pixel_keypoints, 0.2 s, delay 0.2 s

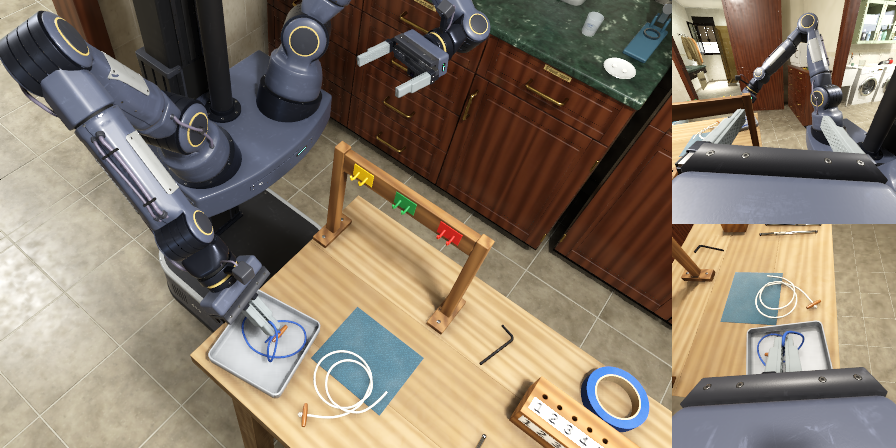R -114 176 946, 54 72 43, -50 69 -52, 3. L 88 -287 1053, -82 48 -32, -57 -64 52, 110. Camera 976, 8 -57 -82

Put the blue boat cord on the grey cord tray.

R395600541439661537434672540 L592241500524252500566302500
